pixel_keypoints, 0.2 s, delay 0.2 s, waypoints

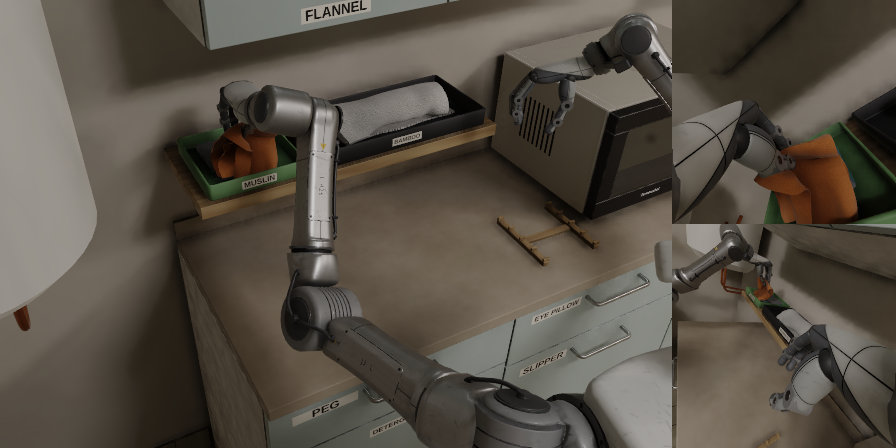R 390 -200 1353, -24 86 45, -92 -35 18, 46, tips 13 20 134, 25 81 135, 6 82 135, -11 82 132. L -183 -189 1322, -27 44 86, 48 83 -27, 0, tips 16 -37 136, 26 -53 135, 8 -54 137, -11 -53 132. Base. Camera 996, -1 -80 -61

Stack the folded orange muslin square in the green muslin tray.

R719259500713356499679338500t500500500m500500500r500500500 L411298513402357512398348511t503476492i496511496m499508496r500500500 B499500500
